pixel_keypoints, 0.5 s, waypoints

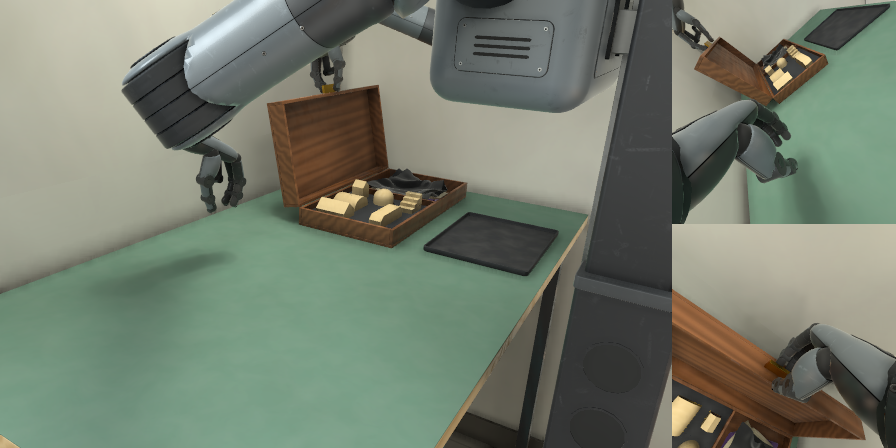R -14 -333 1393, 11 96 26, -83 -5 56, 18, tips 17 29 124, 25 64 125, 6 64 125, -13 40 67. L -205 -41 1032, -3 94 34, -54 27 -80, 30, tips 17 -24 123, 26 -70 125, 6 -70 125, -13 -40 67. Base. Camera 1224, 4 -94 -34

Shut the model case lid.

R496212488506290492490289494t500500500i500500500m500499500r500500500 L384365501375469498397459502t500500500i500500500m500499500r500500499 B500500500
